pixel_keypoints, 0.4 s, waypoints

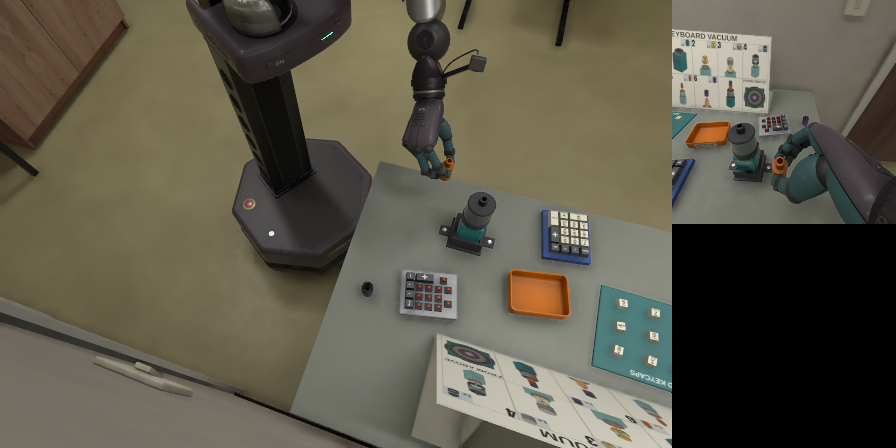R 219 -114 864, 50 62 60, -56 76 -33, 17, tips 15 29 125, 24 60 126, 6 61 125, -10 42 56, -22 42 51. Base. Camera 891, -7 -44 -89

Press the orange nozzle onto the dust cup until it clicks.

R607361377635422390631437394t503519494i498488496m500492497r500501499l501500500 B500500500
